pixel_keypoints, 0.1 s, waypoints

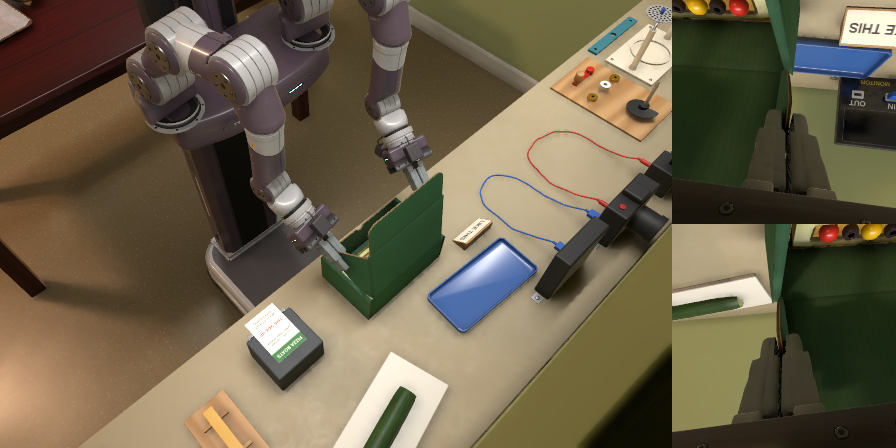R 16 80 1129, 65 73 20, 59 -66 47, 6. L 201 -67 1220, 44 89 9, 86 -45 25, 7. Base. Camera 1985, -1 -56 -83

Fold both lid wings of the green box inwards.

R475480541506553521512545516 L547400514583458508577466507 B500500500
